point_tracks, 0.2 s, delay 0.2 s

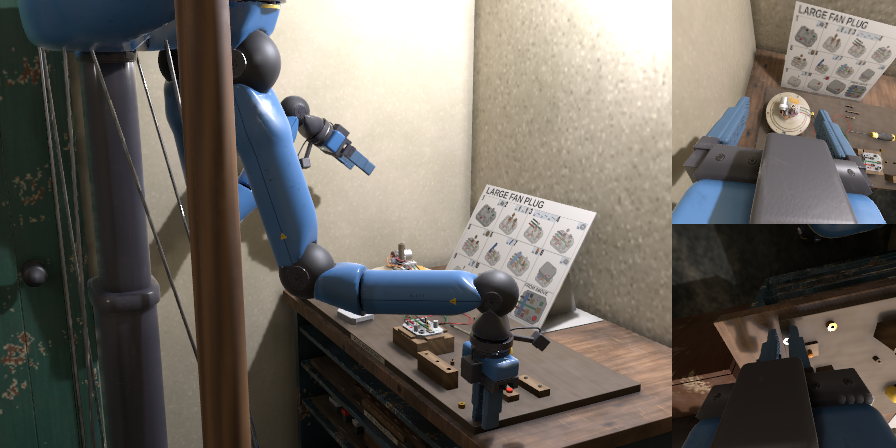R 251 324 1274, -1 96 29, -41 -27 87, 17. L 58 -147 1906, 71 54 45, 41 20 -89, 94. Base. Camera 638, -2 -97 -23
0: (489.4, 351.0, 1.239)
1: (490.9, 421.4, 1.258)
2: (478.2, 410.6, 1.290)
10: (324.0, 136.2, 1.852)
11: (368.5, 167.6, 1.856)
12: (348.6, 161.5, 1.957)
base: (0.000, 0.000, 0.000)

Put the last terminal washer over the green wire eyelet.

0: (489.3, 352.2, 1.240)
1: (489.6, 421.5, 1.262)
2: (479.3, 412.8, 1.288)
10: (324.2, 136.2, 1.852)
11: (368.7, 167.6, 1.855)
12: (348.8, 161.6, 1.957)
